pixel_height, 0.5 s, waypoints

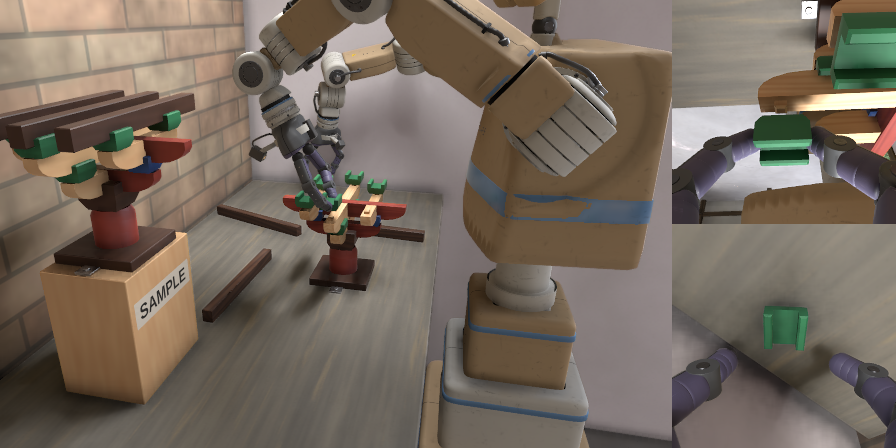R -41 428 1475, -13 97 22, -86 0 -50, 60, tips 0 -39 146, 0 38 147. L -10 292 840, 48 87 -12, 23 0 97, 27, tips 0 21 145, 0 -22 146. Base. Camera 487, 0 37 93, 100 -1 0

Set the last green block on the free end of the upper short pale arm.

R319170061500499500500t500500500i500500500 L328199195500500500486t500473488i500538479 B500500501
